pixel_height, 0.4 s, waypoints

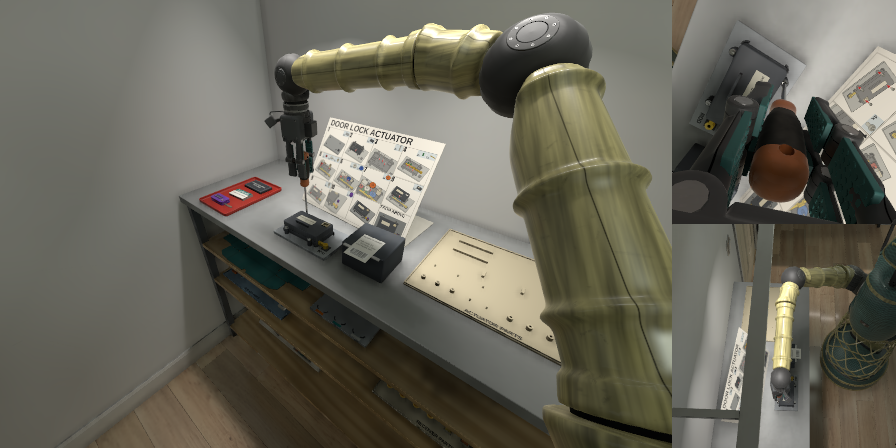R -97 301 738, 1 100 1, 40 -2 91, 30. Base. Camera 490, 0 55 83, 100 0 0

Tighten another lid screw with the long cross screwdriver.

R301168183500601501470 B500500500
